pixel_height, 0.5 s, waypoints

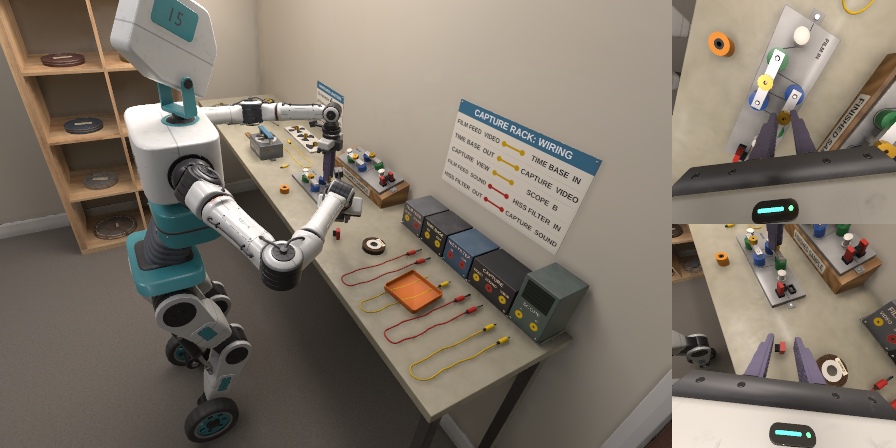R 58 727 1075, 4 75 65, 100 0 -6, 37. L 19 748 1401, -1 100 -1, 43 1 90, 25. Base. Camera 818, 4 57 82, 100 -7 0

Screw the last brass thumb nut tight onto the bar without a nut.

R338217092 L327175068500501500515 B500500500
